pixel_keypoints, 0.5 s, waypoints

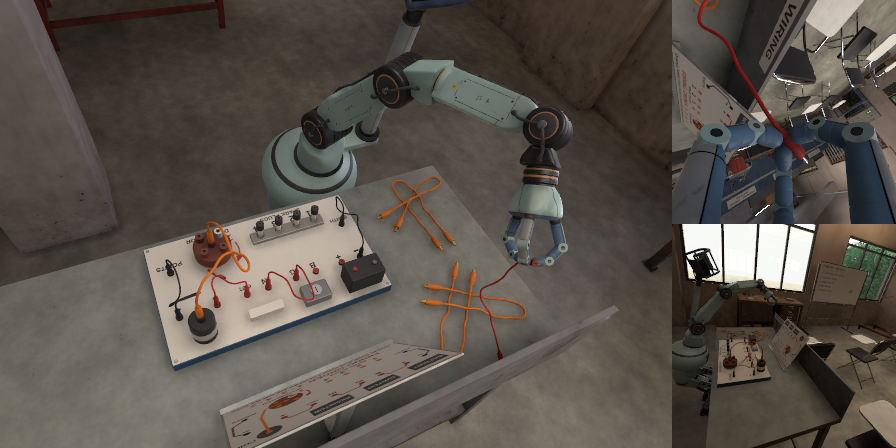R 352 77 839, -13 99 7, 42 11 -90, 9, tips 0 -10 130, 14 7 131, -10 5 130. Base. Camera 1047, 10 -61 -79

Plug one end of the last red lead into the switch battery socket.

R712395438710497392721495400t500504497i489494492m506499496 B500500500
